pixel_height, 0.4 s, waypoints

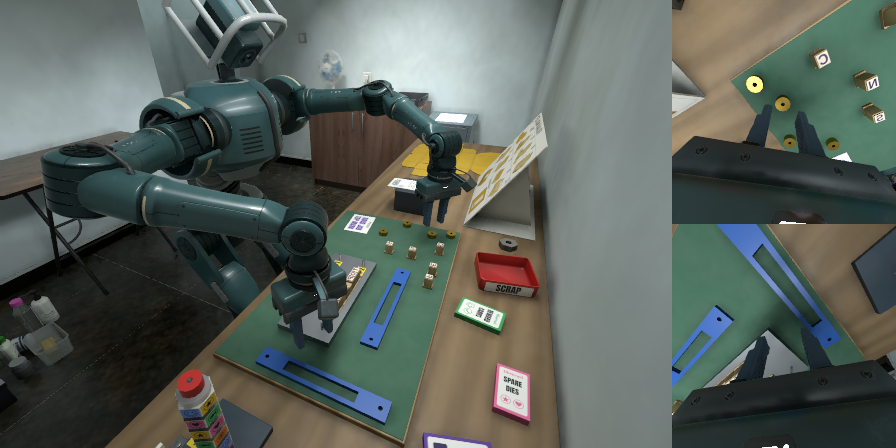R -49 436 380, 0 100 1, -82 0 -57, 46. L 257 441 762, 0 100 0, -93 0 -36, 34. Base. Camera 511, -1 51 86, 100 2 0

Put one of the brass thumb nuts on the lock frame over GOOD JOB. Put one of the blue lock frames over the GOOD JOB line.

R318361067499443500500 L433219068500500500500 B500500500
